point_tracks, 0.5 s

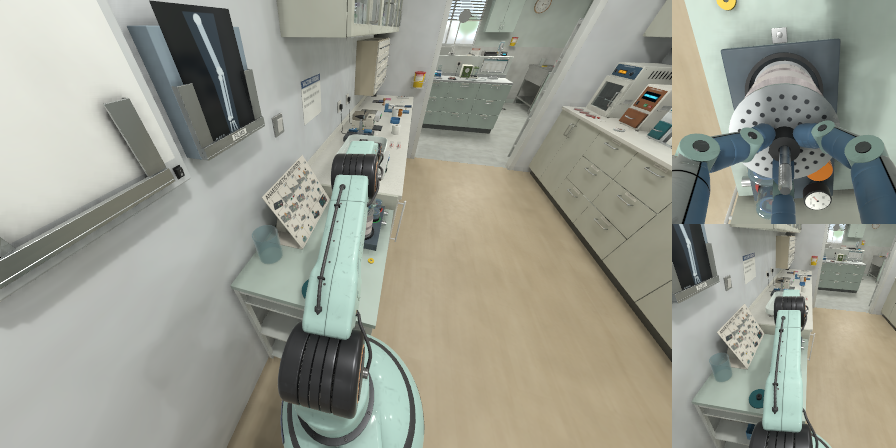R 124 -72 983, -1 76 65, -63 -51 59, 17, tips 0 -16 146, 14 9 146, -15 8 146. Base. Head -89 41. Camera 774, 0 -75 -66
0: (365.8, 182.6, 0.905)
1: (366.2, 208.6, 0.972)
2: (360.2, 204.6, 0.994)
3: (0.000, -0.016, 0.146)
4: (0.014, 0.009, 0.146)
5: (-0.015, 0.008, 0.146)
base: (0.000, 0.000, 0.000)
head: (-1.555, 0.716)

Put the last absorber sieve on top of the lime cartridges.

0: (365.5, 185.8, 0.915)
1: (364.7, 210.4, 0.986)
2: (361.1, 208.0, 0.999)
3: (0.000, -0.008, 0.142)
4: (0.003, 0.002, 0.140)
5: (-0.003, 0.001, 0.139)
head: (-1.553, 0.716)
